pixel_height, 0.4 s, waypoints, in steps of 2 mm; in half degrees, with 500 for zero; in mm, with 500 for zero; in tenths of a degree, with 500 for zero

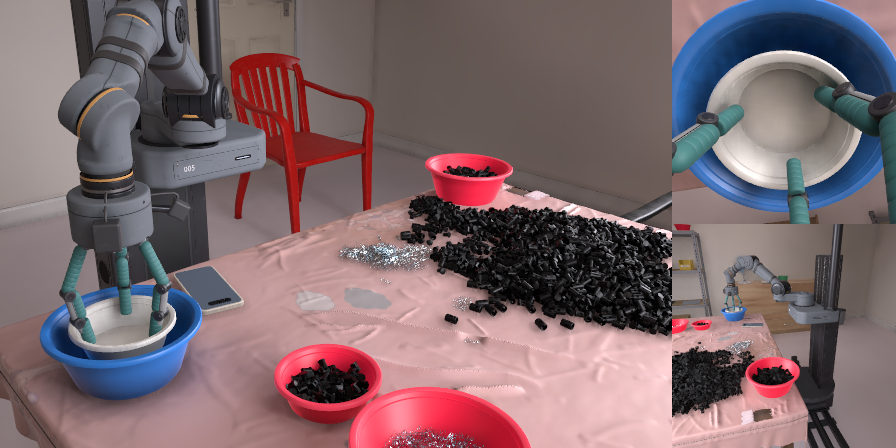R -282 471 773, -1 100 0, 96 1 -29, 100. Base. Camera 1259, 1 38 93, 100 -2 0

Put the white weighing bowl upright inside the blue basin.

R125346379500500500499
